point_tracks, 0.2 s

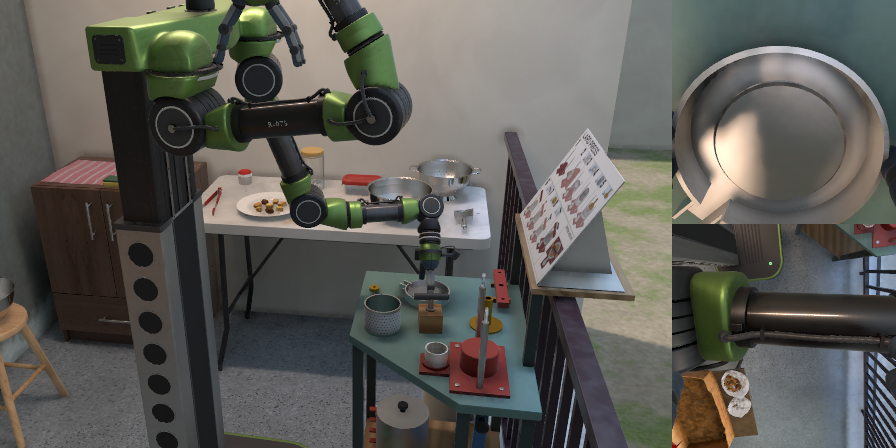R -137 -298 1165, 1 92 40, 98 7 -18, 126, tips 0 -75 146, 12 74 147, -12 74 147. L 263 192 1879, 1 92 40, -3 40 -92, 124, tips 0 69 146, 12 -71 147, -12 -72 147. Base. Camera 1762, -1 -92 -40
0: (253.7, -16.8, 1.117)
1: (218.6, 54.0, 1.178)
2: (297.6, 56.0, 1.152)
3: (0.000, -0.075, 0.146)
4: (0.012, 0.074, 0.147)
5: (-0.012, 0.074, 0.147)
10: (428.8, 252.5, 1.831)
11: (429.3, 303.0, 1.814)
12: (424.6, 278.1, 1.945)
13: (0.000, 0.069, 0.146)
14: (0.012, -0.071, 0.147)
15: (-0.012, -0.072, 0.147)
base: (0.000, 0.000, 0.000)

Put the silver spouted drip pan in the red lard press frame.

0: (253.8, -16.8, 1.117)
1: (218.7, 54.0, 1.178)
2: (297.6, 56.0, 1.152)
10: (428.8, 250.1, 1.828)
11: (429.0, 299.2, 1.818)
12: (424.8, 277.3, 1.935)
13: (0.000, 0.039, 0.150)
14: (0.012, -0.045, 0.151)
15: (-0.012, -0.047, 0.152)
